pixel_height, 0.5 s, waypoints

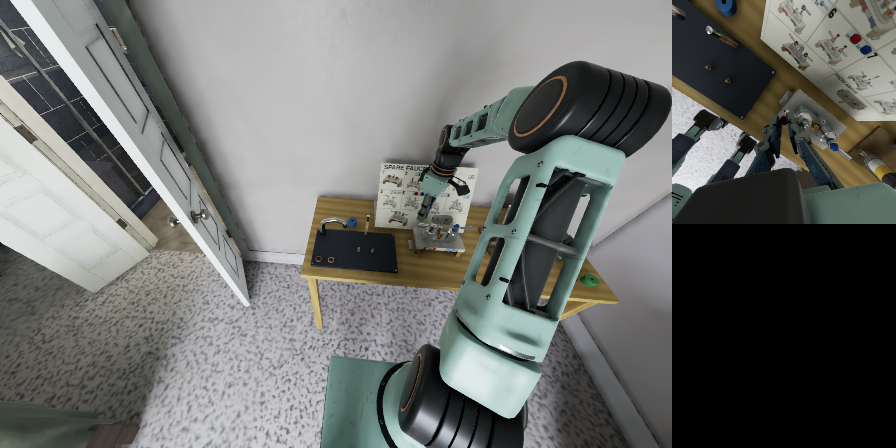R 307 564 550, -1 100 1, 68 0 74, 13. Base. Camera 740, 0 75 67, 100 0 0

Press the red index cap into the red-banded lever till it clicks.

R437216160500486500493 B500500500
